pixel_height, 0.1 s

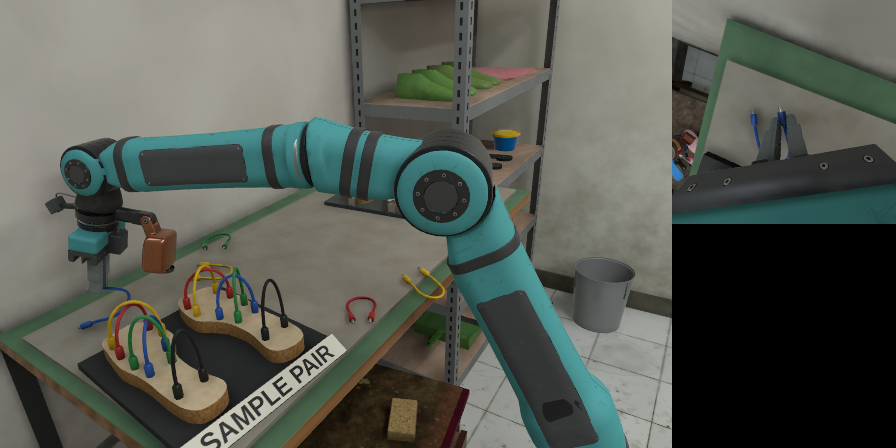R -454 424 774, -25 97 2, 5 -1 100, 10. Camera 490, -2 39 92, 100 6 0

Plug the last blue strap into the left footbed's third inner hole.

R102247130500494497490
